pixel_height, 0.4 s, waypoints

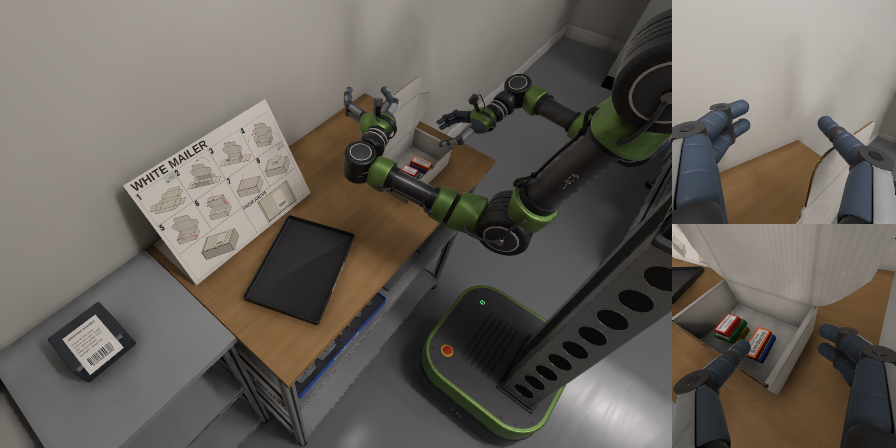R 335 825 993, -85 52 9, 12 3 99, 75, tips 0 -47 146, 12 46 147, -12 46 147. L 86 638 923, -19 -10 98, 98 -1 19, 76, tips 0 47 146, 12 -46 146, -12 -46 147. Base. Camera 929, 1 79 61, 100 -1 0

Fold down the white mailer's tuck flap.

R440141074506493523501t500500500i500501500m500500500 L366096279501500501500t500500499i500500500m500500499 B500500500
